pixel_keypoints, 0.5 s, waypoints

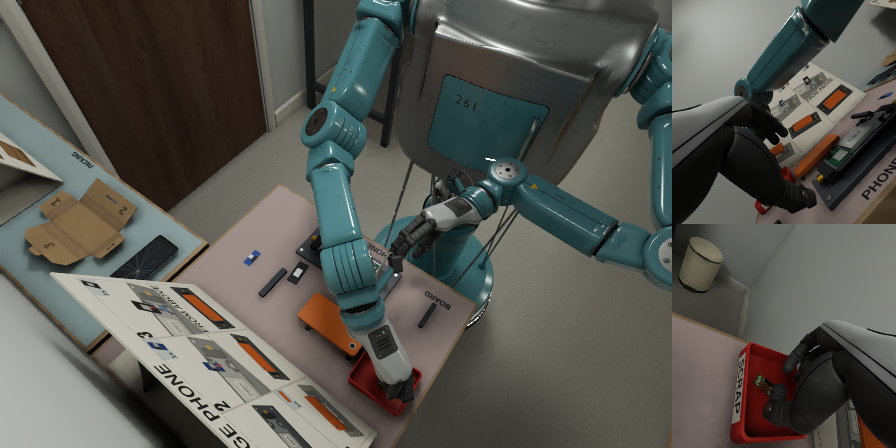R 83 251 697, 2 64 76, 46 67 -58, 9, tips 18 30 106, 18 64 107, 6 43 74. L 130 52 776, -57 74 35, 58 5 82, 72, tips 15 -3 124, 21 -90 125, 4 -90 126. Base. Camera 739, 2 -58 -81

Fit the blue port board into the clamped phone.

R482522621464600561470614564t500500500i500500500m500500500 L614466500582541503557541497t500500500i500500500m500500500 B500500500
